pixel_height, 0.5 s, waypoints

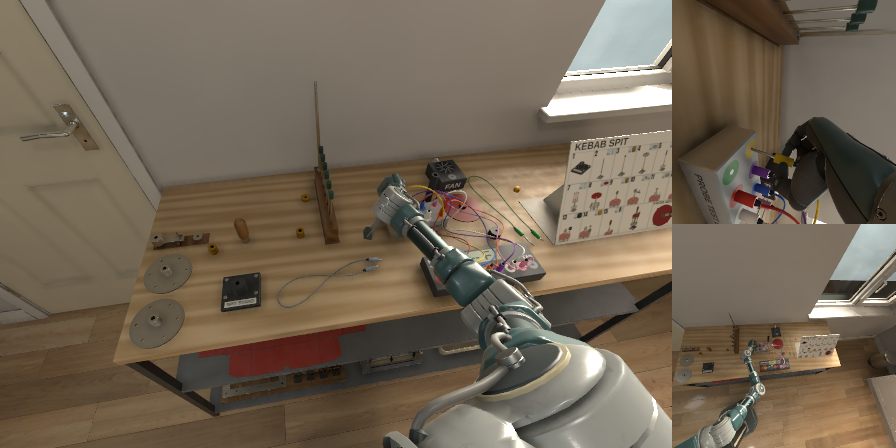R 196 641 655, 66 64 39, -51 0 86, 1, tips 18 35 106, 18 57 108, 7 45 63, -10 43 56, -22 42 51. Base. Camera 740, 0 76 65, 100 0 0

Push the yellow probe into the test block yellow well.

R401198099500500500499t502508496i502491495m500500501r500500500l500500500 B500500500
